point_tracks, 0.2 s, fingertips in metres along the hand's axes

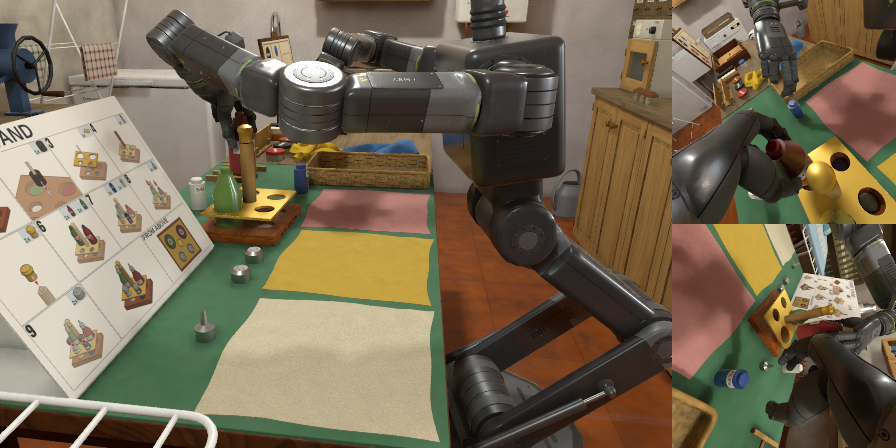R -84 -206 1218, -46 79 40, -20 35 -92, 53, tips 15 13 124, 24 81 125, 6 81 125, -10 40 66, -22 39 60. L -186 -168 1053, 20 94 29, -32 35 -88, 44, tips 15 -14 124, 24 -73 126, 6 -73 125, -10 -43 56, -22 -42 50. Base. Camera 385, 0 -93 -36
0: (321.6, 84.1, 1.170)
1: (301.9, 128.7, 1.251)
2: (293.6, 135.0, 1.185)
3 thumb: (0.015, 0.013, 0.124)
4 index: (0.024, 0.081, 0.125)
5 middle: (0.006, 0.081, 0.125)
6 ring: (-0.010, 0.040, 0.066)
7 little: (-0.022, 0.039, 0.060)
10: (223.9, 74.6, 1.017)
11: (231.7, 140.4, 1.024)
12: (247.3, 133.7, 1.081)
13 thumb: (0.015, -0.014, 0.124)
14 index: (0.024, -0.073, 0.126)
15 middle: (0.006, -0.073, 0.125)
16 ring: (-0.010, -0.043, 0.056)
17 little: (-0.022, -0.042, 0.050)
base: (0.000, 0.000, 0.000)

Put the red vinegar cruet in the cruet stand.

0: (321.6, 84.2, 1.170)
1: (302.0, 128.7, 1.252)
2: (293.6, 135.0, 1.185)
5 middle: (0.006, 0.080, 0.125)
7 little: (-0.021, 0.039, 0.060)
10: (225.3, 87.7, 1.026)
11: (234.9, 152.0, 1.040)
12: (246.8, 146.3, 1.083)
13 thumb: (0.017, -0.041, 0.119)
14 index: (0.023, -0.059, 0.122)
15 middle: (0.006, -0.060, 0.121)
16 ring: (-0.010, -0.042, 0.056)
17 little: (-0.021, -0.041, 0.051)
